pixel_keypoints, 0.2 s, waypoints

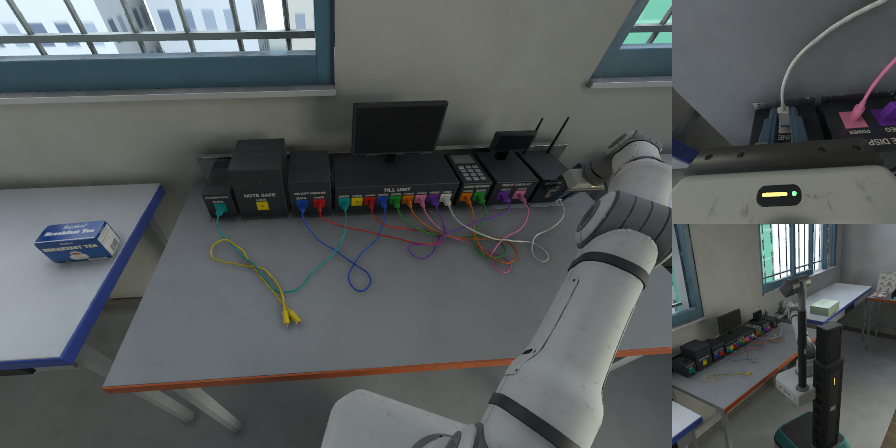R 662 -80 851, -2 38 92, -100 4 -4, 15. Base. Head 17 46. Camera 603, 0 -70 -72

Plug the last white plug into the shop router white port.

R751424508722455507715456508 B500500500
